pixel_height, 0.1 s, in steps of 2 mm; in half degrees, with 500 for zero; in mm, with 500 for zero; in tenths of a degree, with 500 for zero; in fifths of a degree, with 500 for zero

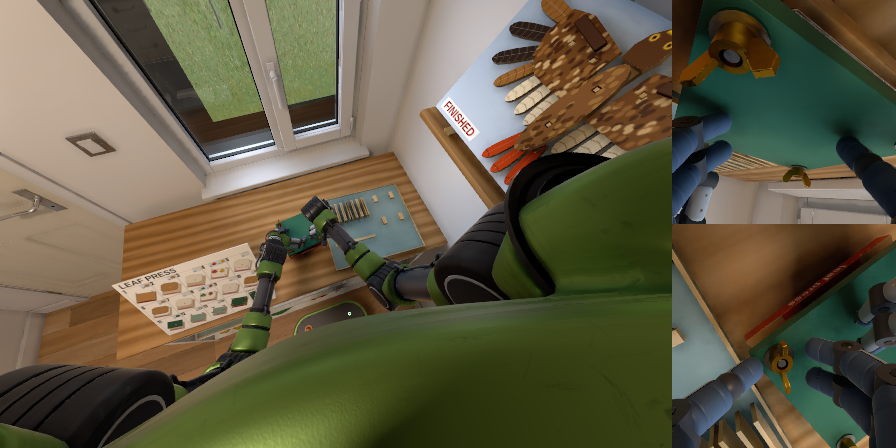R -69 900 372, -29 96 1, -96 -29 2, 29, tips 0 -24 145, 12 23 147, -12 22 146. L -179 902 379, 40 77 49, -83 8 55, 74, tips 0 46 145, 12 -45 147, -12 -44 146. Base. Head -20 64. Camera 1771, 0 90 43, 100 0 0

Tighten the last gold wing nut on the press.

R319236435500500500492t500505500i500495500m500496500 L294236427498500501502t500503501i500502502m500499500 B500500500 E500500
